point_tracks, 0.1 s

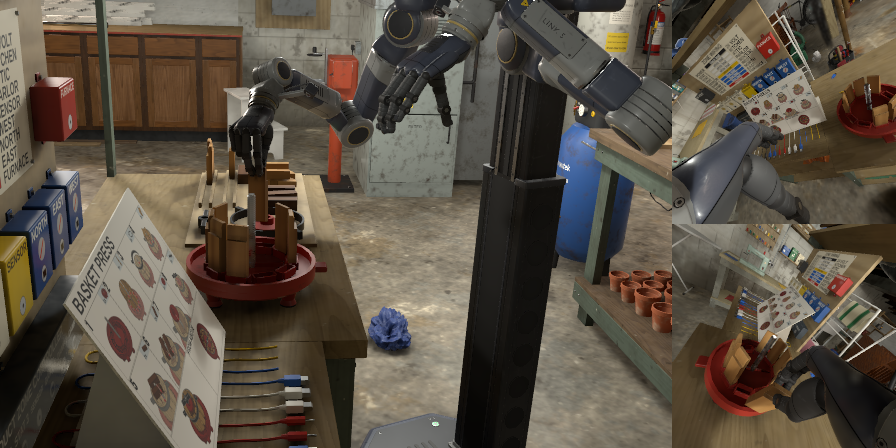R -162 -112 1530, -1 100 8, -31 7 -95, 5, tips 15 35 124, 24 55 126, 7 55 125, -10 43 56, -22 41 51. L 126 -162 1166, -4 94 34, 90 -11 42, 96, tips 15 12 123, 21 -106 124, 4 -106 125, -13 -107 122, -28 -104 102. Base. Camera 621, 4 -94 -34
0: (256.7, 110.3, 1.520)
1: (258.9, 168.9, 1.542)
2: (254.0, 168.9, 1.518)
3: (0.015, 0.035, 0.124)
4: (0.024, 0.055, 0.126)
5: (0.007, 0.055, 0.125)
6: (-0.010, 0.043, 0.056)
7: (-0.022, 0.041, 0.051)
10: (420.9, 42.5, 1.125)
11: (445.7, 118.5, 1.190)
12: (382.5, 122.4, 1.142)
13: (0.015, 0.012, 0.123)
14: (0.021, -0.106, 0.124)
15: (0.004, -0.106, 0.125)
16: (-0.013, -0.107, 0.122)
17: (-0.028, -0.104, 0.102)
base: (0.000, 0.000, 0.000)

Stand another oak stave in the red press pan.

0: (258.2, 121.3, 1.494)
1: (260.8, 180.8, 1.510)
2: (257.5, 180.8, 1.491)
3: (0.017, 0.050, 0.119)
4: (0.022, 0.046, 0.123)
5: (0.006, 0.047, 0.121)
7: (-0.021, 0.041, 0.052)
10: (421.0, 42.6, 1.125)
11: (445.7, 118.6, 1.190)
12: (382.5, 122.4, 1.142)
